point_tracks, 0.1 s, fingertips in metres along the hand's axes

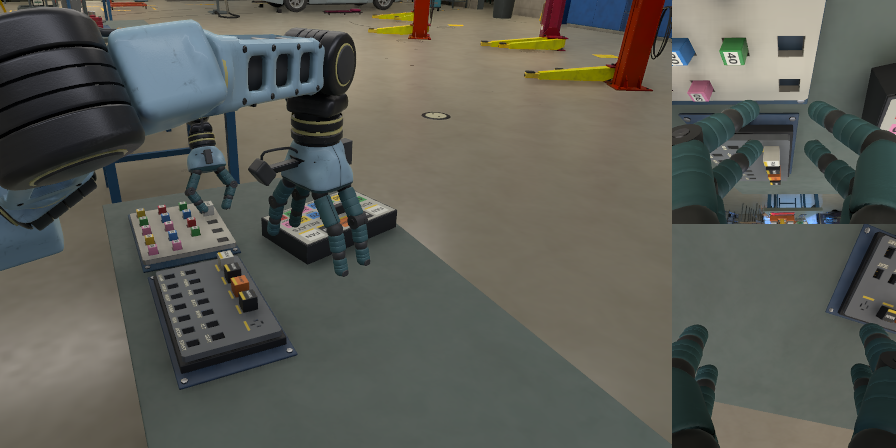R -25 20 673, -2 89 46, -68 -35 64, 112, tips 19 -66 131, 19 66 131, -19 66 131, -19 -66 131. L -279 -43 1212, 18 98 5, 91 -18 38, 36, tips 18 26 131, 19 -26 131, -19 -26 131, -19 25 131. Base. Camera 599, 2 -89 -46
0: (315.8, 149.1, 0.618)
1: (351.5, 259.1, 0.630)
2: (283.2, 221.1, 0.715)
3 thumb: (0.019, -0.066, 0.131)
4 index: (0.019, 0.066, 0.131)
5 middle: (-0.019, 0.066, 0.131)
6 ring: (-0.019, -0.066, 0.131)
10: (203.5, 152.7, 1.206)
11: (225.6, 202.3, 1.222)
12: (201.3, 206.4, 1.201)
13 thumb: (0.018, 0.026, 0.131)
14 index: (0.019, -0.026, 0.131)
15 middle: (-0.019, -0.026, 0.131)
16 ring: (-0.019, 0.025, 0.131)
base: (0.000, 0.000, 0.000)

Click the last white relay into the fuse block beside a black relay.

0: (315.5, 149.0, 0.618)
1: (351.4, 258.9, 0.630)
2: (283.1, 221.1, 0.715)
10: (199.5, 146.2, 1.262)
11: (220.5, 193.7, 1.279)
12: (197.3, 197.5, 1.257)
13 thumb: (0.018, 0.026, 0.130)
